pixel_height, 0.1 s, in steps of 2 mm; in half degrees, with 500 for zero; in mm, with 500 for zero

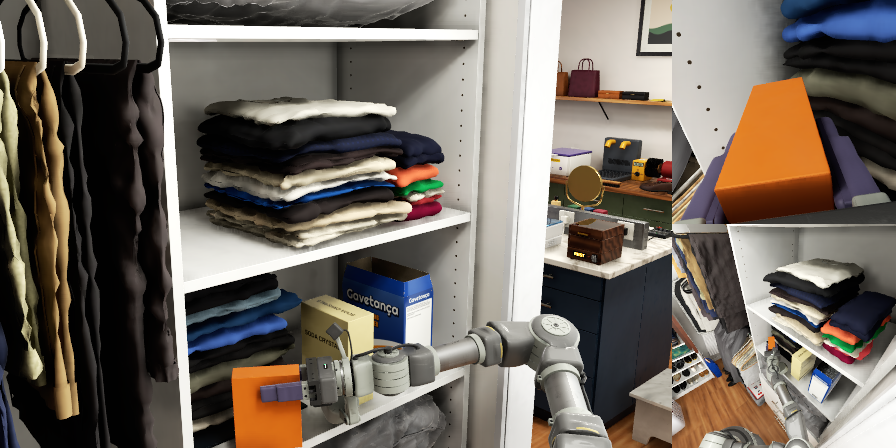R -127 593 1153, -99 8 -9, -9 0 100, 48. Camera 1859, 0 25 97, 100 1 0

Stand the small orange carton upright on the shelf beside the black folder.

R267385633500500499522
